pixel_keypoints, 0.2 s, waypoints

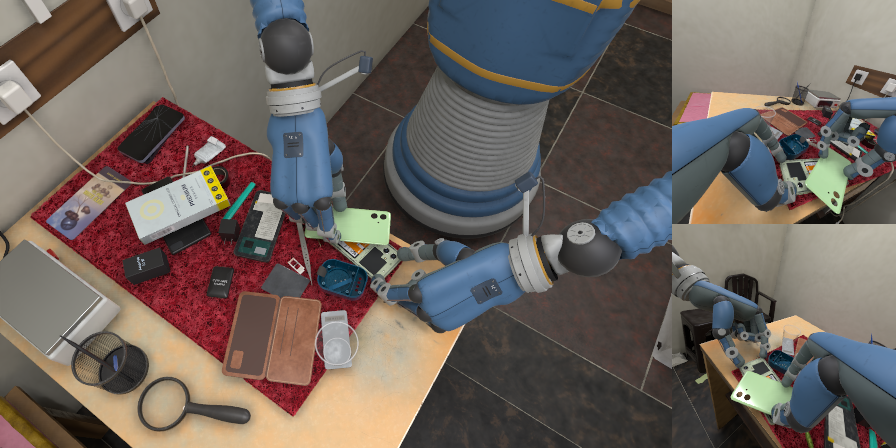R 0 -14 855, 27 51 82, -15 86 -49, 22, tips 27 43 198, 27 111 200, 11 72 103, -18 68 92. L 108 81 822, -50 -9 86, 69 -65 33, 26, tips 26 -40 198, 27 -112 199, 11 -71 103, -19 -68 92. Camera 1561, -1 -48 -88

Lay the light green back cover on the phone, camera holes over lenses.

R481428503501478495496495505t500505499i501494499m500500500r500500500 L603584500563556497552573503t500495499i501505499m500500500r500500500
